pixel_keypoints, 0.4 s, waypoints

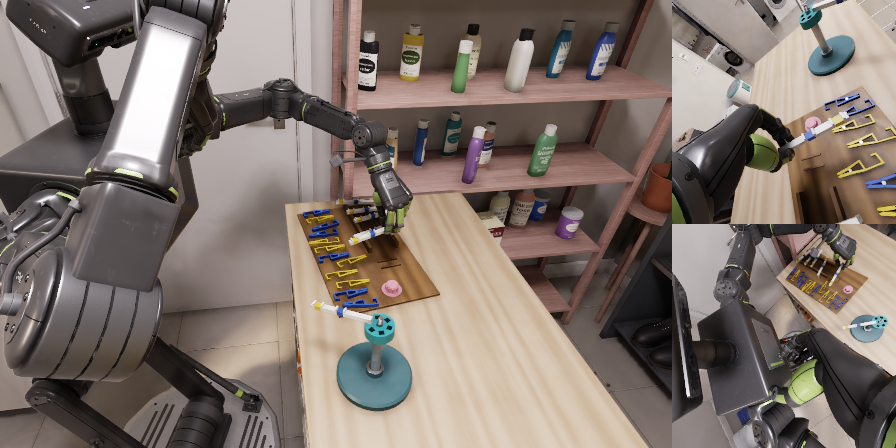R -251 -137 572, -83 38 42, 49 13 86, 49, tips 15 15 124, 21 79 125, 4 79 125, -12 80 122, -27 82 110. L 126 6 1040, 6 79 61, -48 -51 71, 6, tips 15 -36 124, 24 -56 126, 7 -57 125, -10 -42 56, -22 -42 51. Base. Camera 759, 2 -81 -59

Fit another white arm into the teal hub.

R376277499288333495336360502t500500500i500500500m500500500r500500500l500500500 L545463347542532352547538355t502480492i498511496m499510495r500500500l501501500 B500500500
